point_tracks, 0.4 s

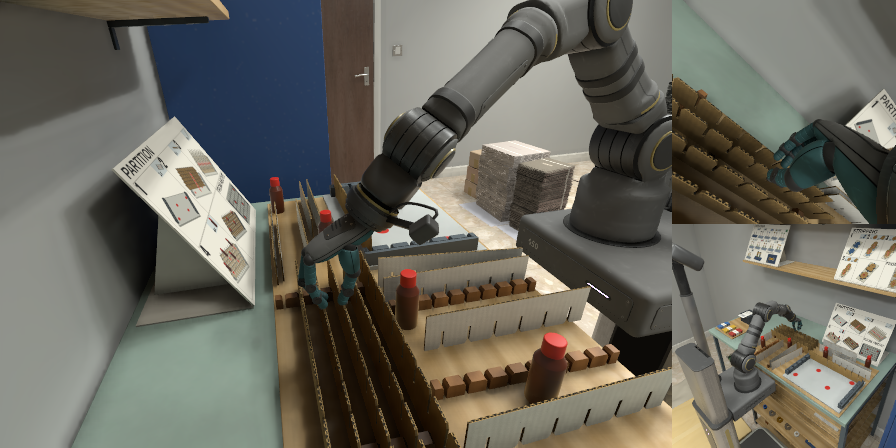R -5 95 476, 5 89 45, -100 6 -1, 12, tips 13 27 105, 17 52 106, 3 51 105. Base. Camera 402, -5 -90 -44
0: (325.4, 212.0, 0.423)
1: (343.8, 295.9, 0.476)
2: (319.1, 297.5, 0.476)
3: (0.013, 0.027, 0.105)
4: (0.017, 0.052, 0.106)
5: (0.003, 0.051, 0.105)
base: (0.000, 0.000, 0.000)

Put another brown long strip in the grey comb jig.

0: (296.0, 223.9, 0.428)
1: (316.6, 304.7, 0.483)
2: (292.8, 309.4, 0.477)
5: (0.004, 0.050, 0.105)
